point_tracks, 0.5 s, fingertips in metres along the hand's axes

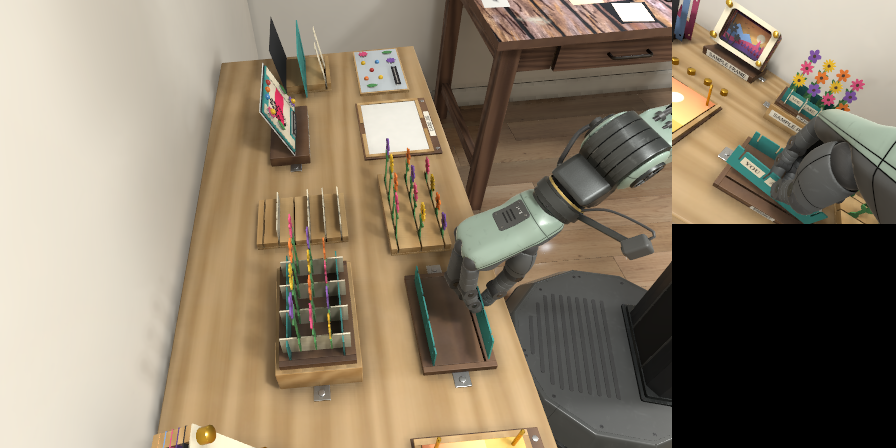R 207 104 668, 1 73 68, -100 5 -4, 0, tips 19 48 148, 30 65 150, 9 63 150, -14 52 67. Base. Camera 658, -6 -66 -75
0: (499.1, 236.1, 0.586)
1: (486.4, 295.5, 0.668)
2: (472.7, 296.3, 0.668)
3 thumb: (0.019, 0.048, 0.148)
4 index: (0.030, 0.065, 0.150)
5 middle: (0.009, 0.063, 0.150)
6 ring: (-0.014, 0.052, 0.067)
base: (0.000, 0.000, 0.000)

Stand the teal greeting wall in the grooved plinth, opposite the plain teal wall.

0: (499.0, 240.2, 0.592)
1: (486.3, 298.7, 0.674)
2: (472.7, 299.6, 0.673)
3 thumb: (0.020, 0.061, 0.144)
4 index: (0.029, 0.059, 0.147)
5 middle: (0.007, 0.056, 0.146)
